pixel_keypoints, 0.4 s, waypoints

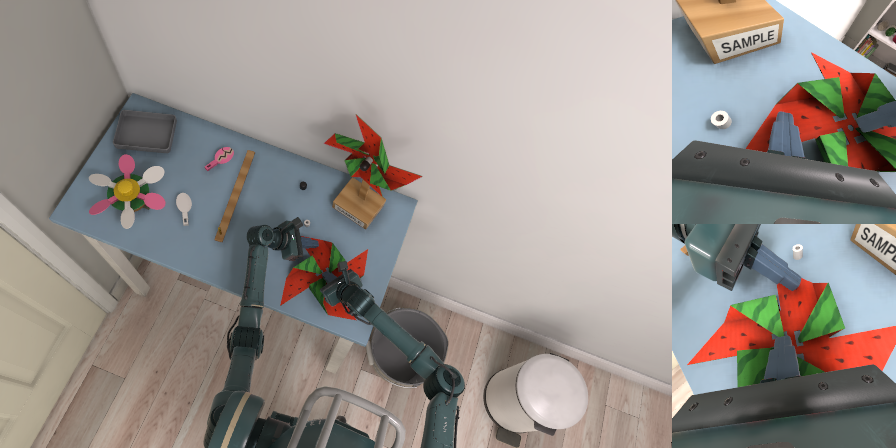R -28 159 1660, -46 -26 85, 81 -52 28, 0. L -69 63 1708, 71 14 69, 18 92 -36, 0. Base. Camera 1612, 8 -39 -92

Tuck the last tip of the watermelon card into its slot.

R504602503 L448523505478535505477526505 B500500500
